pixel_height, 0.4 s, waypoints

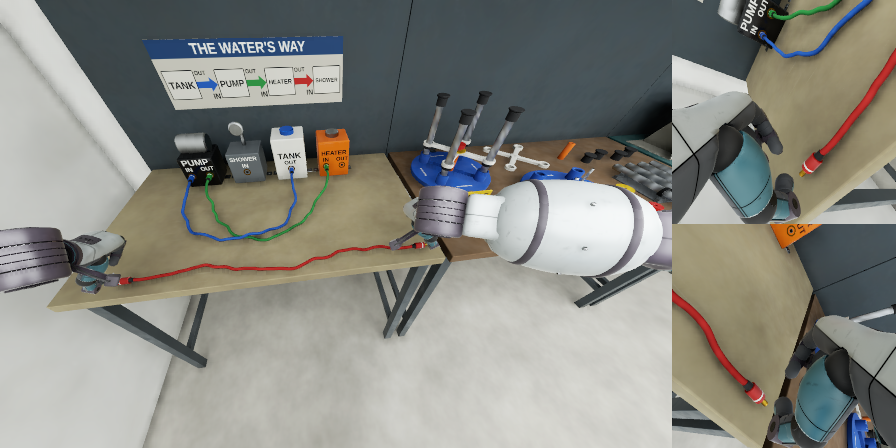R 255 477 425, 48 87 8, -16 -1 99, 16, tips 24 33 133, 25 84 135, 9 54 93. L -568 481 299, -48 88 -6, 14 0 -99, 16, tips 24 -32 133, 25 -84 135, 8 -54 93. Base. Camera 534, 0 72 70, 100 0 0

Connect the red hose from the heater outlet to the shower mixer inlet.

R420244011499502500501t500499500i500500500m500500500 L121280012499500501501t501500500i500499500m500500500
